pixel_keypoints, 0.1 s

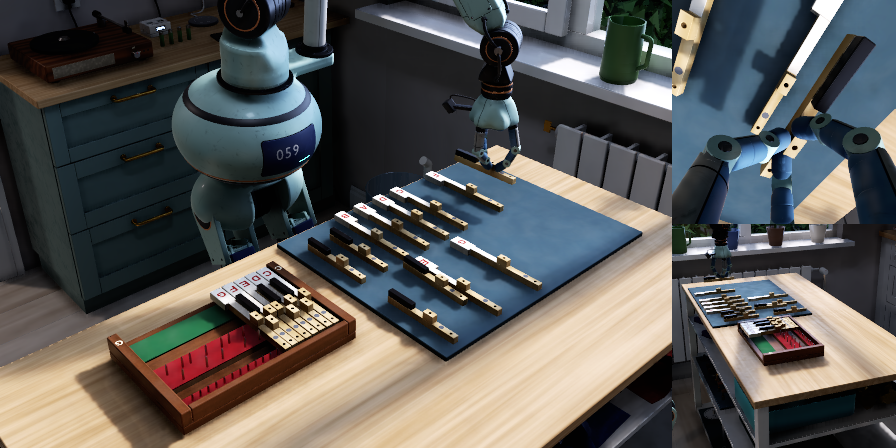R 311 -123 1625, 1 86 52, 75 -35 56, 10, tips 0 -3 144, 16 6 145, -18 8 146. Base. Camera 837, -1 -85 -52

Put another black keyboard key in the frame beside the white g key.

R643332474634417478641412475t500501499i492498497m508498497
